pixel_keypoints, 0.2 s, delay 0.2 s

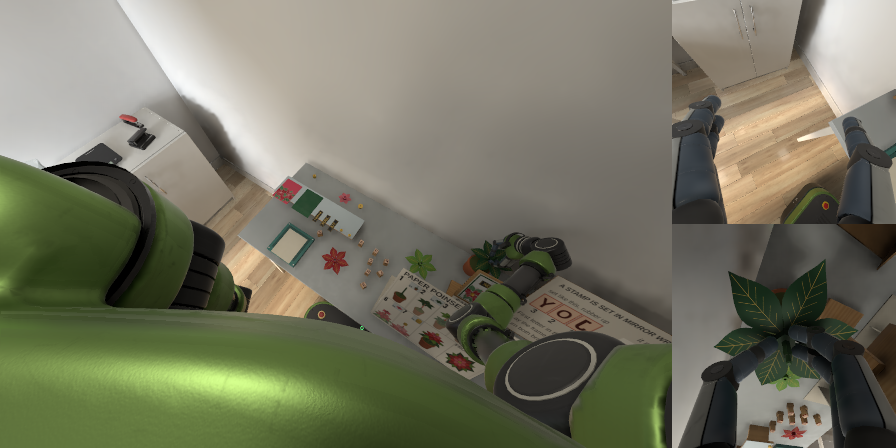R 614 132 872, -3 48 88, -6 87 -48, 12, tips 0 -15 144, 12 13 146, -12 14 146. L -621 81 784, -29 -28 92, 90 -41 16, 126, tips 0 75 145, 12 -74 147, -12 -74 147. Base. Camera 1013, 0 -43 -90

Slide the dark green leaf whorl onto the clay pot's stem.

R669537549648550540650557547t500504499i500498500m500497499 L306555500 B500500500
